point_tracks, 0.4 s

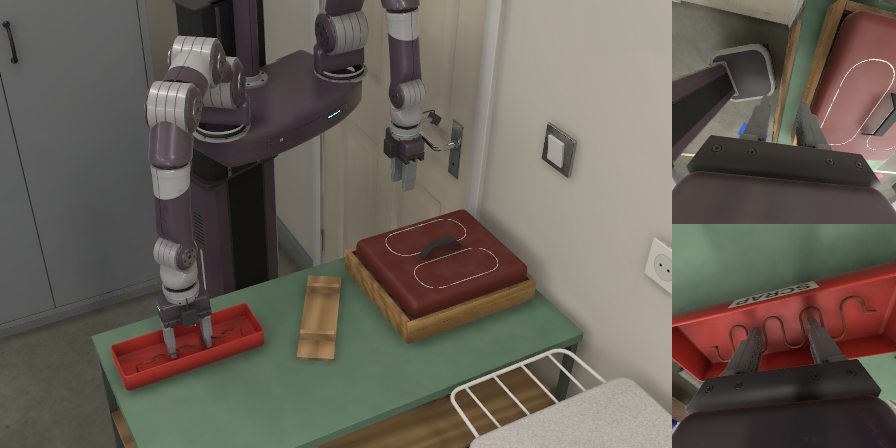R -294 241 1772, 3 85 53, 91 -24 35, 63. L 153 -100 2031, 0 82 58, 45 52 -73, 37. Base. Camera 1257, 1 -81 -58
0: (181.3, 295.0, 1.709)
1: (168.5, 349.4, 1.758)
2: (208.3, 337.3, 1.787)
10: (404.0, 133.8, 1.961)
11: (408.1, 185.4, 2.010)
12: (395.5, 173.5, 2.052)
base: (0.000, 0.000, 0.000)

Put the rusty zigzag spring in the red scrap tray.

0: (180.3, 288.9, 1.701)
1: (167.6, 343.6, 1.750)
2: (207.5, 331.6, 1.778)
10: (404.1, 133.8, 1.961)
11: (408.1, 185.5, 2.010)
12: (395.5, 173.6, 2.052)
